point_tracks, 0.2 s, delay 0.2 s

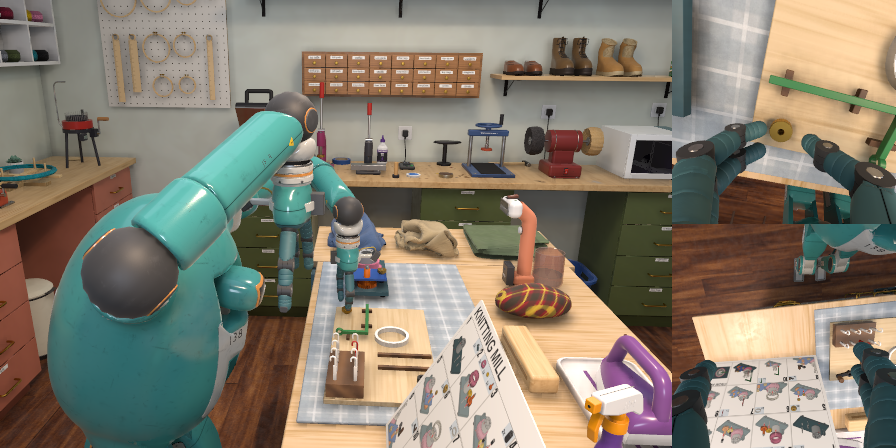R -62 81 804, 0 95 31, 9 -30 95, 126, tips 0 -75 146, 12 74 147, -12 74 147. L 27 192 1377, -1 95 30, 13 30 -94, 33, tips 0 25 145, 12 -24 146, -12 -25 146. Base. Camera 1540, 1 -95 -30
0: (291.3, 199.4, 0.767)
1: (283.9, 299.1, 0.734)
2: (300.6, 259.4, 0.873)
3: (0.000, -0.075, 0.146)
4: (0.012, 0.074, 0.147)
5: (-0.012, 0.074, 0.147)
10: (346.5, 254.5, 1.341)
11: (347.4, 303.3, 1.352)
12: (344.3, 294.3, 1.402)
13: (0.000, 0.025, 0.145)
14: (0.012, -0.024, 0.146)
15: (-0.012, -0.025, 0.146)
base: (0.000, 0.000, 0.000)

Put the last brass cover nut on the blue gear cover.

0: (291.4, 199.6, 0.767)
1: (283.9, 299.3, 0.735)
2: (300.6, 259.5, 0.873)
10: (346.5, 261.6, 1.348)
11: (347.3, 310.1, 1.359)
12: (344.3, 300.9, 1.409)
13: (0.000, 0.026, 0.145)
